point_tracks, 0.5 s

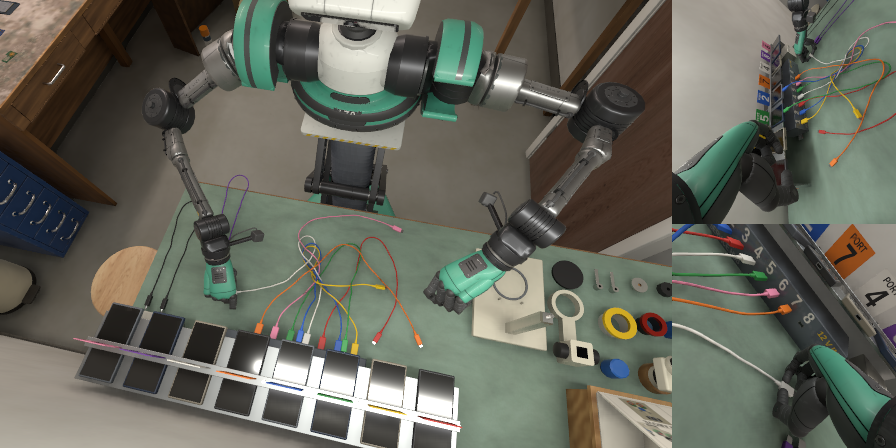R -275 189 919, -7 46 88, 13 88 -45, 2, tips 18 34 106, 19 57 108, 7 44 64, -10 42 56, -21 40 52. L 229 150 676, 9 71 70, 97 -21 9, 14, tips 17 -26 106, 17 -68 108, 6 -44 75, -10 -40 66, -21 -39 60. Base. Camera 909, 0 -42 -91
0: (223.5, 278.9, 0.813)
1: (233.1, 289.1, 0.924)
2: (233.0, 297.0, 0.914)
3: (0.018, 0.034, 0.106)
4: (0.019, 0.057, 0.108)
5: (0.007, 0.044, 0.064)
6: (-0.010, 0.042, 0.056)
7: (-0.021, 0.040, 0.052)
10: (460.6, 260.1, 0.593)
11: (458.4, 296.6, 0.678)
12: (442.1, 300.6, 0.675)
13: (0.017, -0.026, 0.106)
14: (0.017, -0.068, 0.108)
15: (0.006, -0.044, 0.075)
16: (-0.010, -0.040, 0.066)
17: (-0.021, -0.039, 0.060)
base: (0.000, 0.000, 0.000)

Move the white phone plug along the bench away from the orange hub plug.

0: (221.6, 262.2, 0.787)
1: (231.8, 274.8, 0.897)
2: (231.2, 282.2, 0.888)
3: (0.019, 0.045, 0.100)
4: (0.021, 0.047, 0.102)
5: (0.007, 0.045, 0.062)
7: (-0.021, 0.042, 0.050)
10: (460.5, 260.2, 0.593)
11: (458.5, 296.7, 0.678)
12: (441.9, 300.8, 0.675)
14: (0.018, -0.068, 0.107)
15: (0.006, -0.044, 0.074)
17: (-0.022, -0.039, 0.059)
